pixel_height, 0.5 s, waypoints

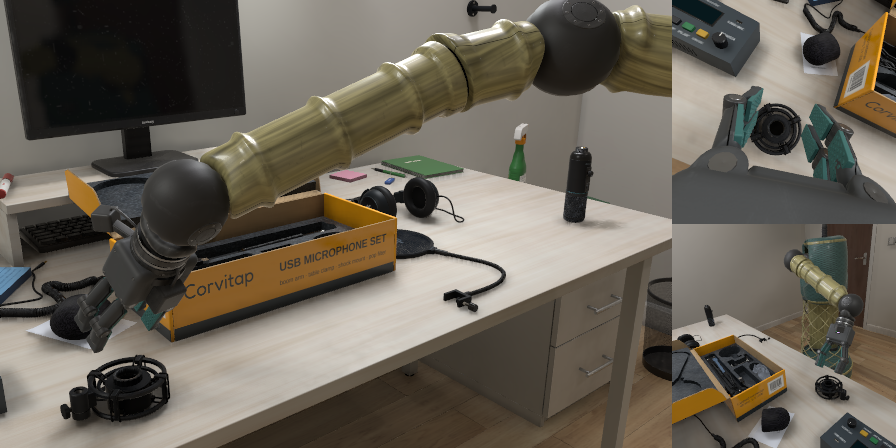R -262 376 763, -49 76 42, 65 0 76, 63. Camera 496, 0 32 95, 100 0 0

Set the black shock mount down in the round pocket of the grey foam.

R119330101500500500483
